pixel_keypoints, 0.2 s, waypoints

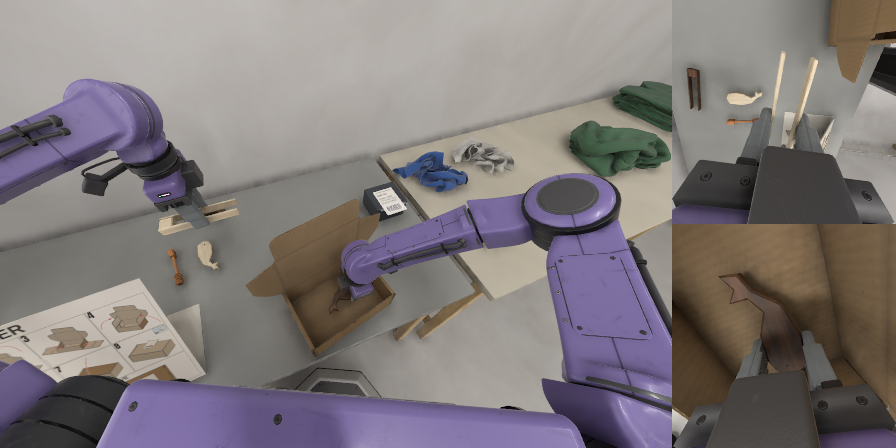R 47 190 693, -4 52 85, -38 -80 47, 43. L -275 -19 477, 4 58 82, 33 76 -55, 31. Base. Head 4 53. Camera 699, 0 -60 -80

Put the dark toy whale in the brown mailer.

R520578514519609516512584509 L337412455375497467374474459 B500500500
